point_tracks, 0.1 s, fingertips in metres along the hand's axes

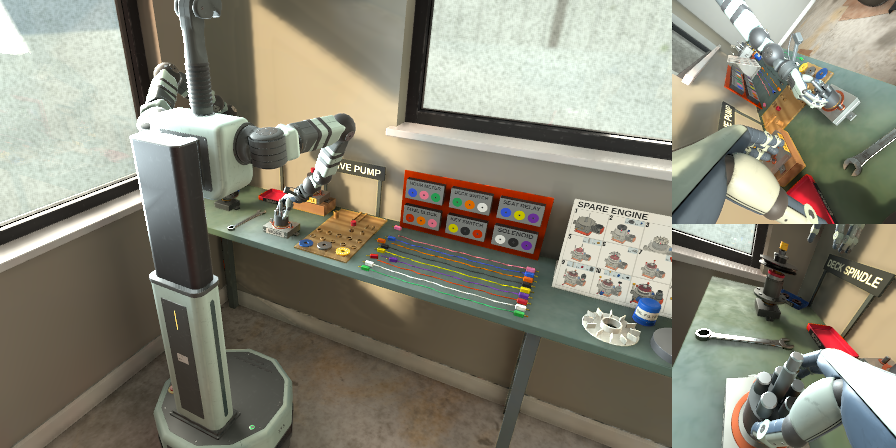R -216 -39 1783, -46 86 24, -38 -43 82, 49, tips 12 8 105, 20 69 105, 5 70 105, -9 36 47. L -362 -277 1890, -2 89 46, -92 -19 34, 81, tips 13 10 103, 18 -89 104, 3 -89 105, -11 -90 102. Base. Camera 1638, 2 -89 -46
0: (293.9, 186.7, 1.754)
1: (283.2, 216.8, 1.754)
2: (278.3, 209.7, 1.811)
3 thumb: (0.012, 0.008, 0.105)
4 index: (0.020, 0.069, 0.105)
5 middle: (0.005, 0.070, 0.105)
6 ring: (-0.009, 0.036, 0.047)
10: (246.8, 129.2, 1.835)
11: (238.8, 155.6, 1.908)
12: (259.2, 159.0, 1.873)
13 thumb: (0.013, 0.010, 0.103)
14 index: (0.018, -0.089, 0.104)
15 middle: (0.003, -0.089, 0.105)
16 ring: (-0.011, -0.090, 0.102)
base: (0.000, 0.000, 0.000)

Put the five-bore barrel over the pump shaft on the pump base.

0: (293.8, 186.6, 1.754)
1: (282.6, 215.9, 1.760)
2: (278.7, 210.3, 1.805)
3 thumb: (0.014, 0.027, 0.102)
4 index: (0.019, 0.060, 0.105)
5 middle: (0.005, 0.061, 0.104)
10: (246.7, 129.2, 1.835)
11: (238.7, 155.6, 1.907)
12: (259.2, 159.0, 1.873)
